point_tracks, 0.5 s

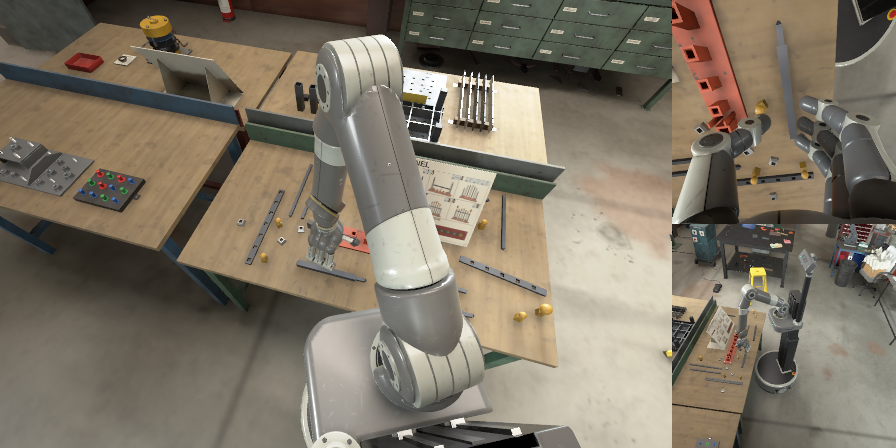R -26 95 1011, 0 53 85, -45 76 -47, 34, tips 0 -30 175, 30 28 178, 0 28 178, -30 28 178. Base. Head -10 58. Camera 1052, 0 -53 -85
0: (326.3, 233.4, 0.910)
1: (331.0, 245.0, 1.024)
2: (323.4, 258.1, 0.998)
3: (0.000, -0.030, 0.175)
4: (0.030, 0.028, 0.178)
5: (0.000, 0.028, 0.178)
6: (-0.030, 0.028, 0.178)
base: (0.000, 0.000, 0.000)
head: (-0.176, 1.014)

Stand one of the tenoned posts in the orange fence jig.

0: (331.0, 247.4, 0.955)
1: (334.1, 256.4, 1.070)
2: (328.8, 270.2, 1.043)
3: (0.000, -0.030, 0.176)
4: (0.030, 0.029, 0.178)
